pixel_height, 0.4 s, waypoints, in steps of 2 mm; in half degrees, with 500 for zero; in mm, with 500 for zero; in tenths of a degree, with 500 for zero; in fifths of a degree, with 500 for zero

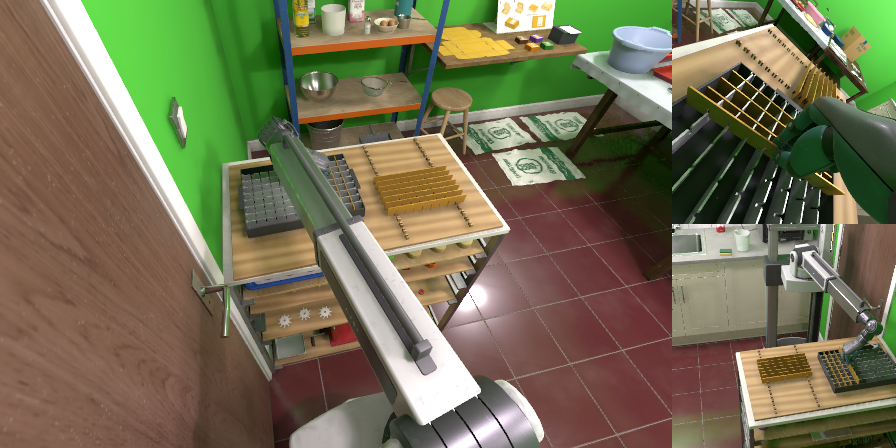R -61 715 783, 0 100 0, 97 0 24, 0, tips 15 41 122, 24 54 121, 7 54 123, -8 29 64, -17 31 57. Base. Head -10 50. Camera 1673, 0 77 64, 100 0 0

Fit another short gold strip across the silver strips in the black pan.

R316178478501501499500t502517492i499493498m499491495r500500499l501500501 B500500500
